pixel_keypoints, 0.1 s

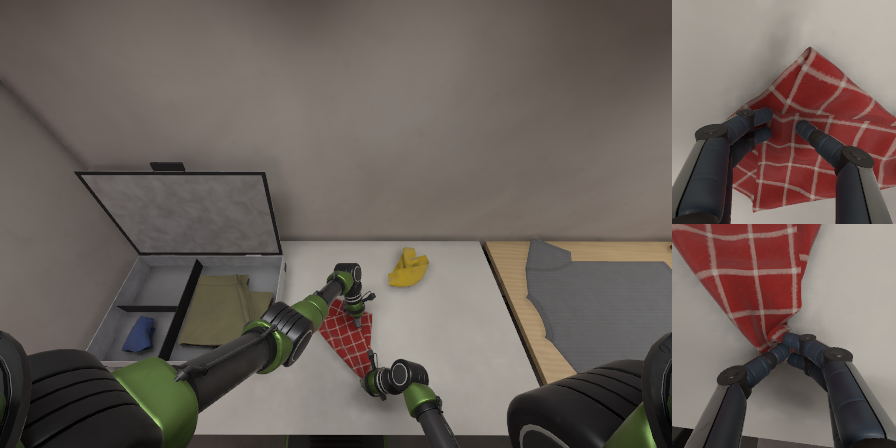R 122 515 848, 0 44 90, 95 -28 14, 0, tips 0 -2 145, 12 7 147, -12 9 144. L 65 357 980, 1 62 79, 35 74 -58, 25, tips 0 22 145, 12 -21 146, -12 -20 146. Base. Head 0 52. Camera 1012, 0 -62 -79

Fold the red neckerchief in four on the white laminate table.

R541733500531729499539724501t500514493i500486494m500495498 L517618500518642504514629497t500496500i500505500m500505500 B500500500
